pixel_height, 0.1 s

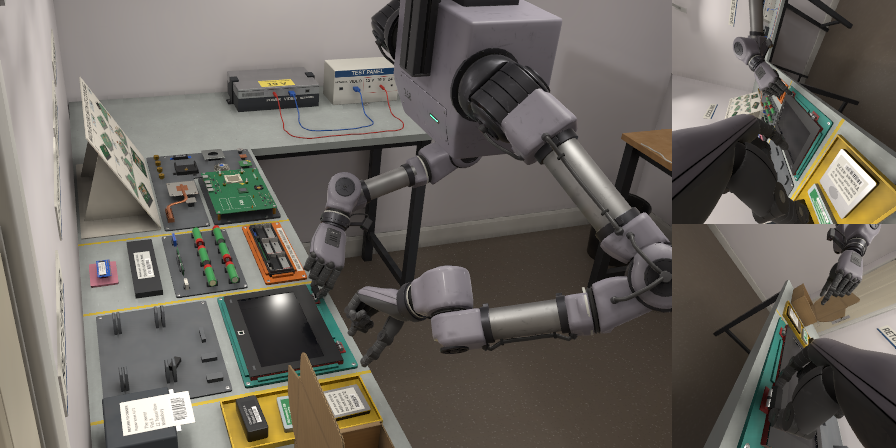R 7 944 1333, -40 91 -14, 14 -9 -99, 14, tips 14 25 124, 22 64 126, 5 44 67, -12 41 60, -27 39 55. L 83 842 1027, -55 82 -18, 32 0 -95, 49, tips 15 -3 125, 24 -90 126, 5 -43 75, -11 -40 67, -27 -38 60. Base. Camera 978, 3 51 86, 100 -5 0

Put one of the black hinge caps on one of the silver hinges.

R315289030499500500486t501505499i500495499m500500500r500500500l500500500 L357342136500500500501t500500500i500500500m500500500r500500500l500500500 B500500500
